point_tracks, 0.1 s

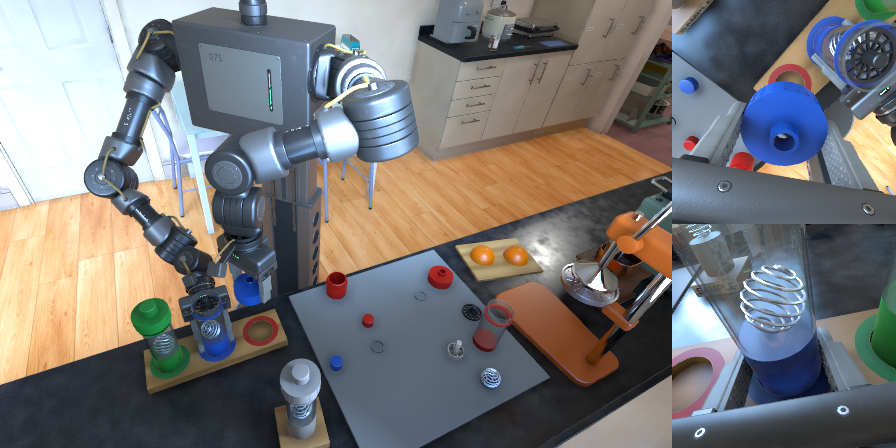R -276 270 888, 39 82 -41, -90 25 -36, 56. L -173 128 786, -5 76 65, -81 -41 42, 68. Base. Camera 835, 5 -76 -65
0: (201.9, 293.5, 0.937)
1: (231.6, 334.5, 0.902)
2: (198.1, 346.4, 0.874)
10: (244.3, 242.9, 0.708)
11: (235.3, 275.5, 0.804)
12: (266.1, 296.1, 0.768)
base: (0.000, 0.000, 0.000)

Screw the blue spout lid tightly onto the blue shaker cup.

0: (202.0, 293.4, 0.937)
1: (229.5, 335.2, 0.900)
2: (200.5, 345.6, 0.876)
10: (216.0, 242.3, 0.695)
11: (210.1, 277.1, 0.788)
12: (240.6, 294.7, 0.758)
